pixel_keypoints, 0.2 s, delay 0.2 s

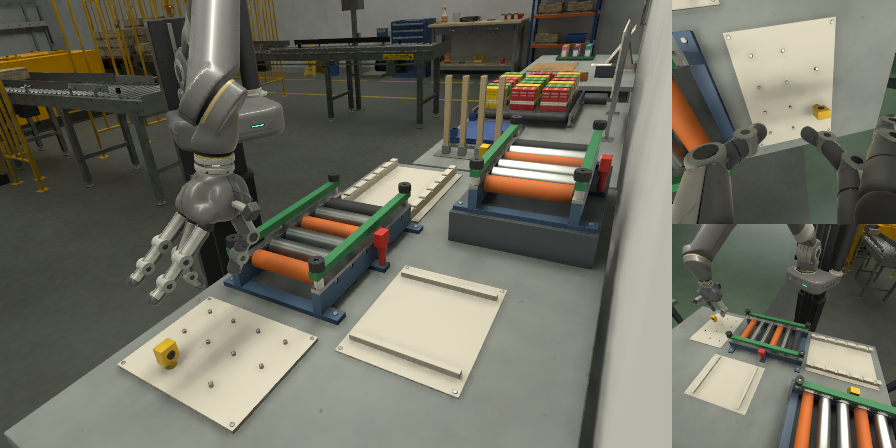R -203 78 746, -9 91 40, -69 23 -68, 45, tips 0 -35 176, 30 122 159, 0 33 178, -30 124 158. Base. Camera 538, -8 -89 -45

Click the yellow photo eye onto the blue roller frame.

R326517457352608457308626455t500499500i500503497m500500500r500500500 B500500500
